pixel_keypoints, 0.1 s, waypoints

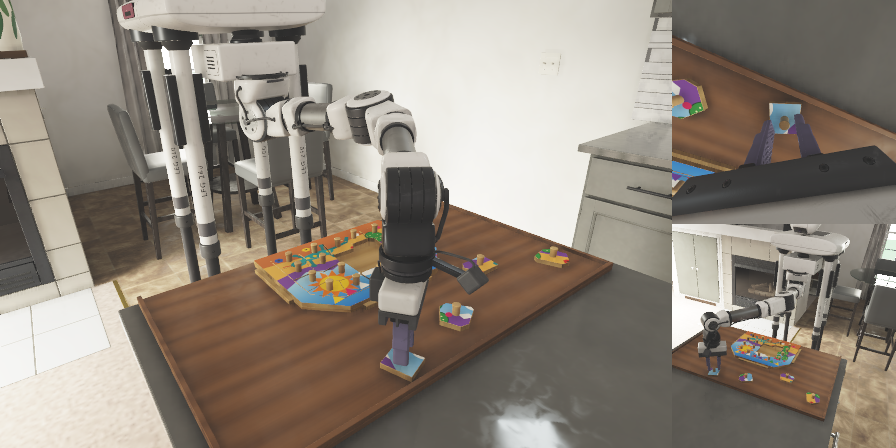R 94 170 597, 4 91 41, -32 40 -86, 29. Base. Camera 1358, -4 -91 -40

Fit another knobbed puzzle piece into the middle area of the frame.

R568576505567677489564697521 B500500500
